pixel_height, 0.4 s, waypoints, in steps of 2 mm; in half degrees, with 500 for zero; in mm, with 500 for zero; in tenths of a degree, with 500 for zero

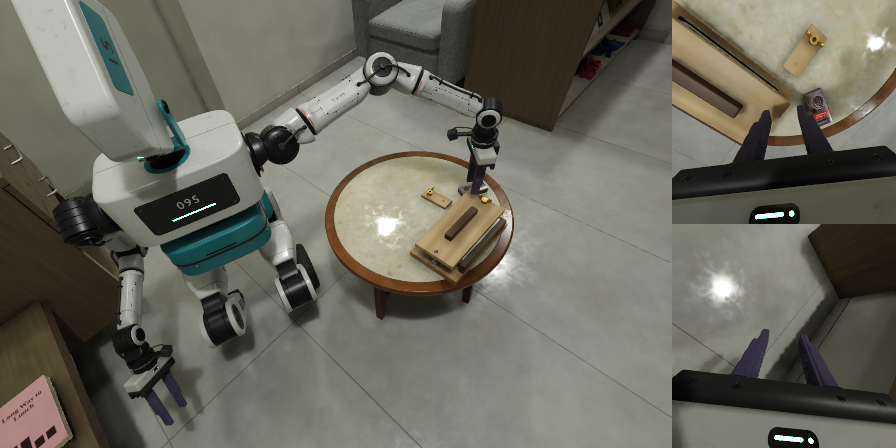R -616 1042 216, 24 82 -52, -15 -50 -85, 50. L 317 828 791, 0 100 0, 1 0 100, 44. Base. Camera 1364, -11 77 63, 99 14 0

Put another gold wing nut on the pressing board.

R174410161500500499500 L471181272500500501488 B499500500
